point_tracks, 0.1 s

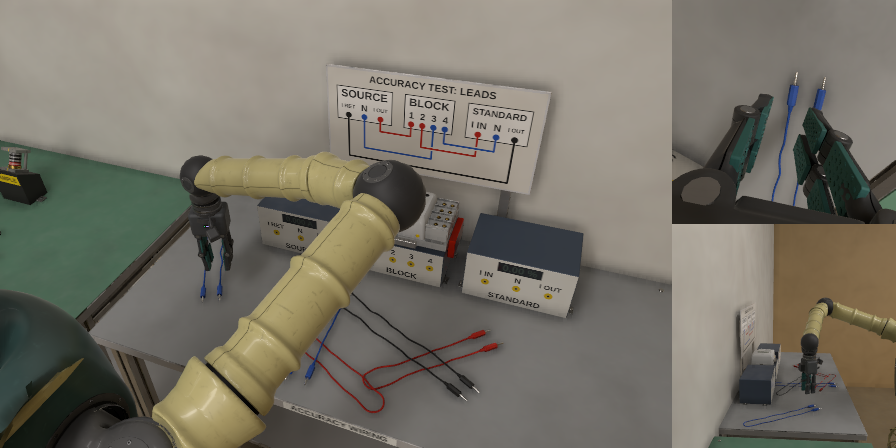R -279 81 1338, 3 79 61, -100 2 2, 34. Base. Camera 975, -4 -79 -61
0: (208.7, 216.7, 1.265)
1: (228.6, 257.0, 1.337)
2: (205.9, 257.4, 1.338)
base: (0.000, 0.000, 0.000)

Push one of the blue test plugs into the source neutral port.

0: (207.5, 226.9, 1.290)
1: (227.2, 264.8, 1.365)
2: (204.6, 267.6, 1.360)
